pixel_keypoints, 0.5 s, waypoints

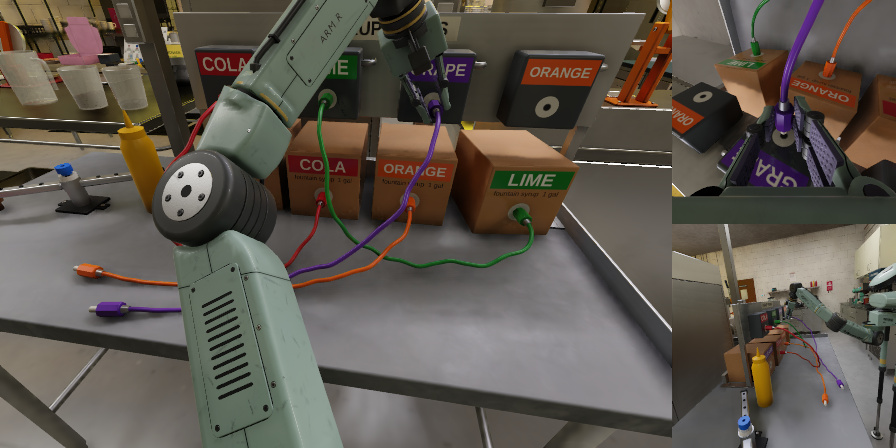R 171 -210 537, 50 50 71, -87 32 38, 24. Camera 430, 0 -82 -57

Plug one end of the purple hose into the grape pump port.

R574225531600312536590321518
